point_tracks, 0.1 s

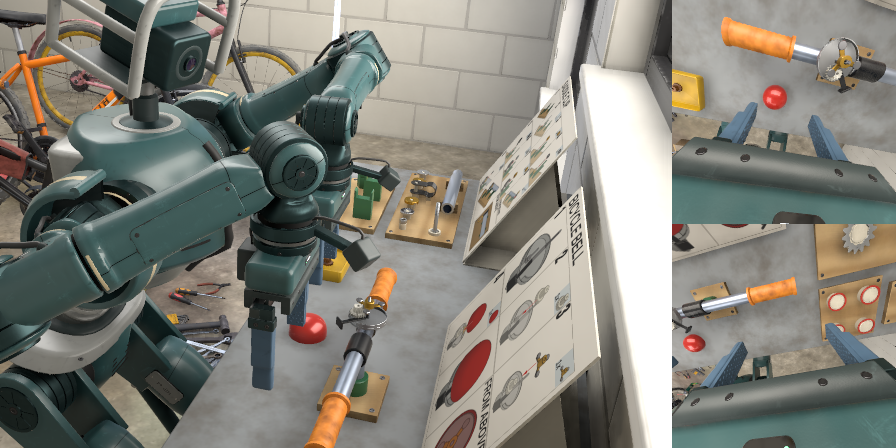R -58 127 822, -6 90 43, -23 41 -88, 110. L -19 54 1097, -5 91 42, -24 40 -89, 72. Base. Camera 656, 6 -90 -43
0: (283.9, 242.1, 0.770)
1: (296.6, 311.3, 0.880)
2: (260.7, 378.8, 0.765)
10: (325.3, 182.6, 1.046)
11: (312.9, 276.4, 1.056)
12: (329.5, 247.5, 1.137)
base: (0.000, 0.000, 0.000)

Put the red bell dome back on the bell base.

0: (284.2, 242.3, 0.770)
1: (296.7, 311.6, 0.880)
2: (260.9, 379.0, 0.765)
10: (313.9, 204.6, 1.078)
11: (301.8, 295.2, 1.089)
12: (318.3, 265.4, 1.170)
